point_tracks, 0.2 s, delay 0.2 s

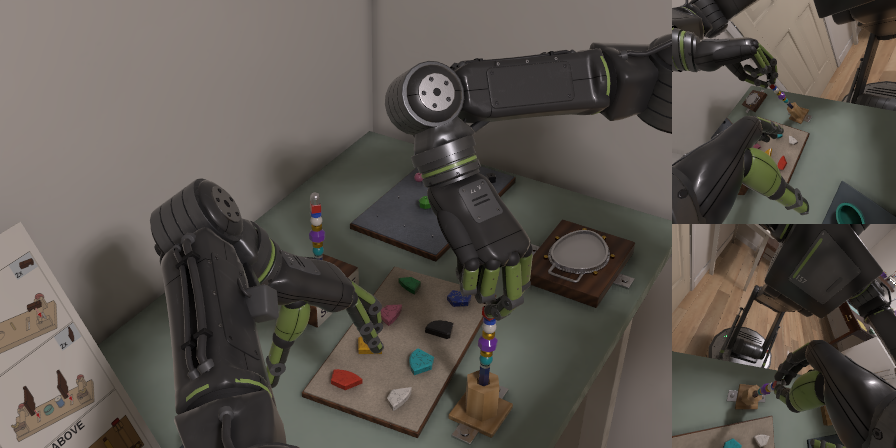R 164 78 956, 3 82 57, 54 47 -70, 3, tips 15 39 123, 23 56 124, 6 58 125, -10 40 62, -21 39 56. L -13 139 939, 5 82 56, -90 28 -33, 96, tips 15 12 123, 21 -106 124, 4 -106 125, -13 -107 122, -28 -104 102. Base. Camera 789, -3 -82 -57
0: (498.5, 202.0, 0.887)
1: (482.9, 290.9, 0.964)
2: (497.4, 302.4, 0.948)
3: (0.015, 0.039, 0.123)
4: (0.023, 0.056, 0.124)
5: (0.006, 0.058, 0.125)
6: (-0.010, 0.040, 0.062)
7: (-0.021, 0.039, 0.056)
10: (315.1, 264.8, 0.871)
11: (270.6, 376.1, 0.920)
12: (371.9, 339.1, 0.958)
13: (0.015, 0.012, 0.123)
14: (0.021, -0.106, 0.124)
15: (0.004, -0.106, 0.125)
16: (-0.013, -0.107, 0.122)
17: (-0.028, -0.104, 0.102)
base: (0.000, 0.000, 0.000)

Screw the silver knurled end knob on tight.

0: (499.5, 200.4, 0.887)
1: (492.8, 289.0, 0.964)
2: (490.9, 300.9, 0.948)
3: (0.017, 0.057, 0.116)
4: (0.022, 0.050, 0.122)
5: (0.006, 0.048, 0.120)
6: (-0.010, 0.040, 0.059)
7: (-0.021, 0.040, 0.053)
10: (315.8, 264.3, 0.871)
11: (271.1, 375.5, 0.920)
12: (372.5, 338.7, 0.958)
